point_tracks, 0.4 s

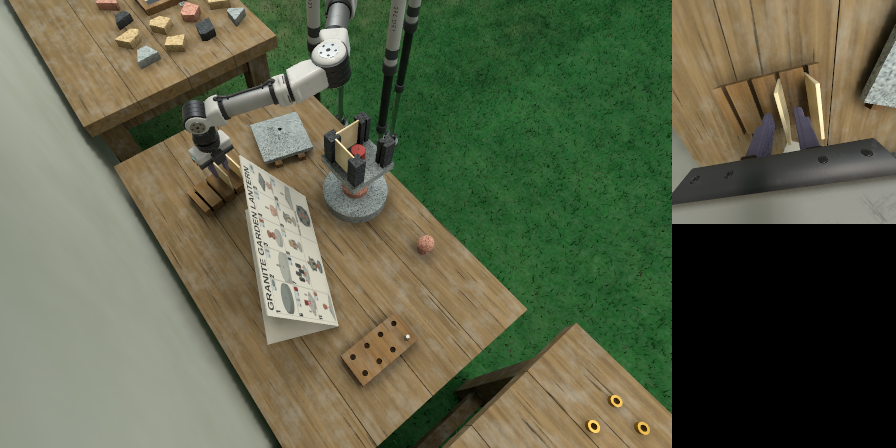R -349 -164 1156, 0 46 89, 72 -62 32, 29. Base. Camera 1042, 0 -46 -89
0: (207.8, 143.1, 1.049)
1: (212.8, 173.4, 1.148)
2: (225.9, 164.2, 1.163)
base: (0.000, 0.000, 0.000)

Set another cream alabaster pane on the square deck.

0: (208.9, 145.2, 1.058)
1: (213.8, 175.3, 1.156)
2: (226.8, 166.1, 1.172)
